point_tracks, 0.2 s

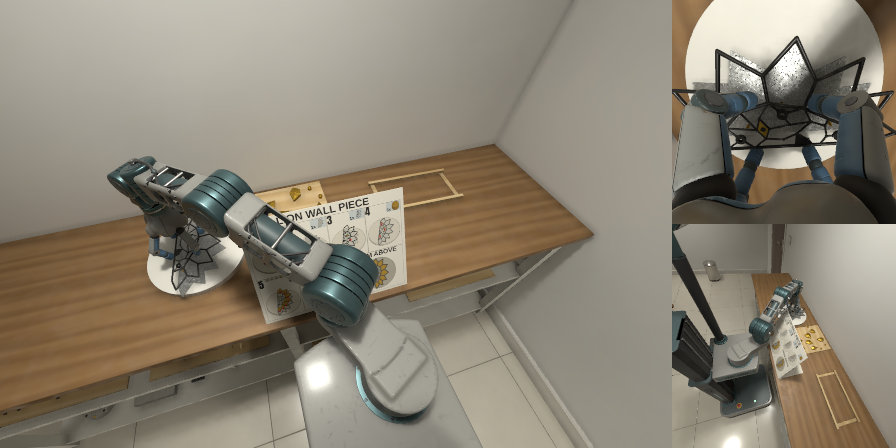R -463 57 809, 0 62 79, -55 66 -52, 91, tips 0 -58 157, 53 0 157, 0 52 157, -57 0 157. Base. Camera 741, 0 -62 -79
0: (163.8, 216.8, 0.715)
1: (198.3, 229.6, 0.838)
2: (167.7, 254.8, 0.780)
3: (0.000, -0.058, 0.157)
4: (0.053, 0.000, 0.157)
5: (0.000, 0.052, 0.157)
6: (-0.057, 0.000, 0.157)
base: (0.000, 0.000, 0.000)

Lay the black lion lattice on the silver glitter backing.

0: (165.1, 218.5, 0.720)
1: (197.2, 232.6, 0.840)
2: (171.2, 254.2, 0.790)
3: (0.000, -0.050, 0.157)
4: (0.050, -0.004, 0.157)
5: (-0.003, 0.050, 0.157)
6: (-0.048, -0.003, 0.156)
